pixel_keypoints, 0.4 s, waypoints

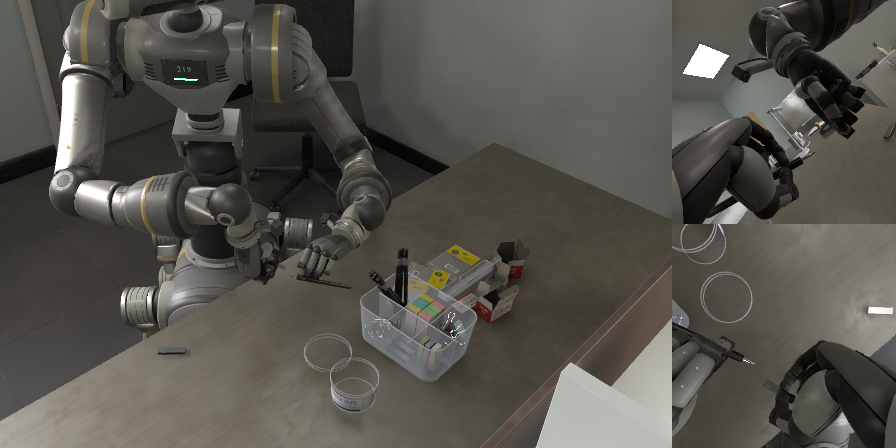R -116 80 1285, 52 11 85, -36 93 10, 0, tips 14 31 89, 16 45 91, 6 37 53, -9 36 47, -18 35 42. L -59 111 1244, -42 91 -5, 39 23 89, 0, tips 14 -31 90, 16 -46 91, 5 -38 53, -9 -35 47, -18 -35 43. Camera 1696, 2 -81 -59

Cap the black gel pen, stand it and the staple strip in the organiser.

R401563500442558500439577499t502510495i502491495m500500500r500500500l500500500 L495500500t502491494i501510494m500500500r500500500l501501501
